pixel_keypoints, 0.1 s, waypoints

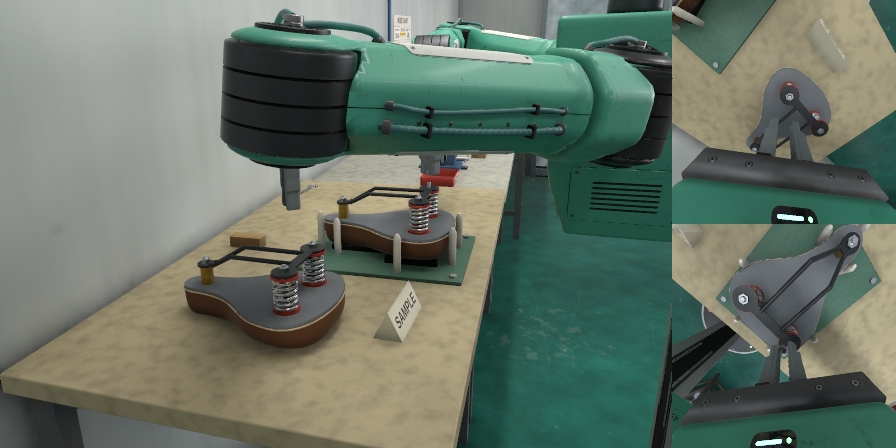R 181 -108 1110, 3 95 30, -62 -22 75, 12. L -67 -37 861, 3 95 31, 29 29 -91, 17. Base. Camera 414, -3 -95 -31

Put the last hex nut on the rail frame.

R593325514596419518587417509 L450341500457467499452457499 B500500500
